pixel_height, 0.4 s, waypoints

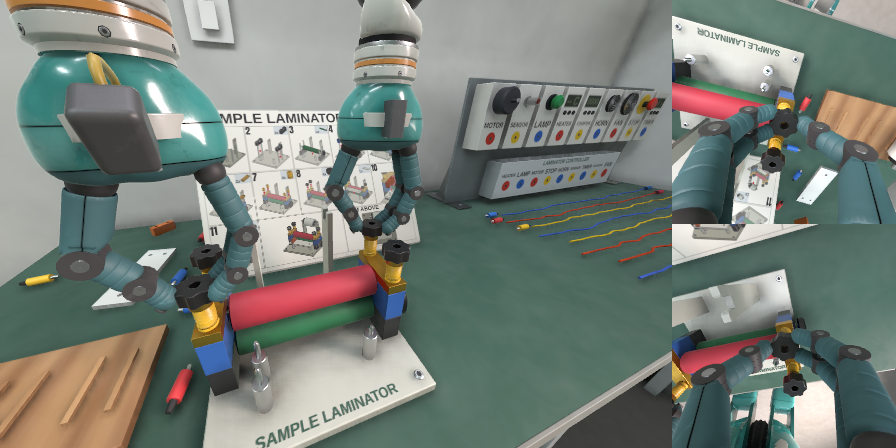R 45 122 263, -1 100 0, 99 1 17, 19, tips 0 -20 145, 12 15 146, -12 17 146. L -114 122 144, 1 100 0, -86 1 -51, 19, tips 0 21 145, 12 -15 147, -12 -16 147. Base. Head 0 26. Camera 266, 0 44 90, 100 0 0

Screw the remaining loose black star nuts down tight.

R371218146500527499502t500498500i500502500m500502500 L193282144500527500503t500502500i500497500m500498500 B500500500 E500500
